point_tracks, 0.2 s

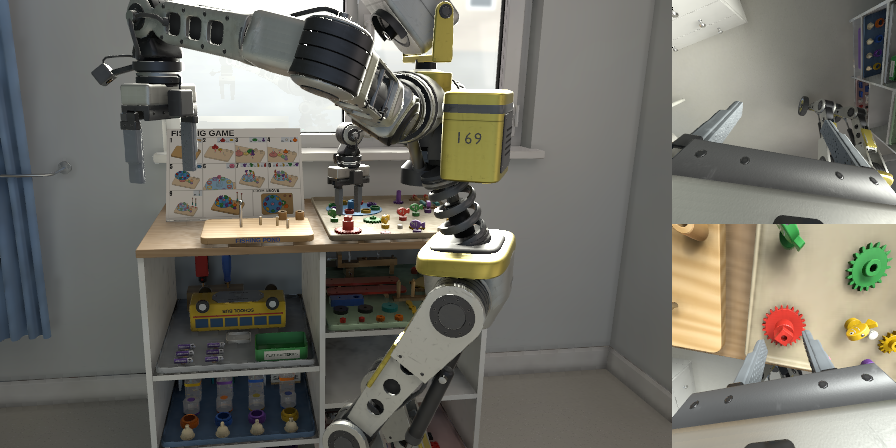R 34 -42 1663, -1 97 24, 82 -13 55, 50. L -250 -81 872, -1 97 24, 37 -22 90, 110. Base. Camera 1197, 1 -97 -24
0: (347.9, 165.4, 1.634)
1: (337.1, 209.6, 1.644)
2: (357.4, 206.7, 1.682)
10: (158.7, 83.3, 0.842)
11: (190.2, 161.7, 0.930)
12: (133.8, 174.1, 0.813)
base: (0.000, 0.000, 0.000)

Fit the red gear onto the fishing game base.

0: (347.8, 168.3, 1.636)
1: (337.0, 212.4, 1.646)
2: (357.3, 209.4, 1.684)
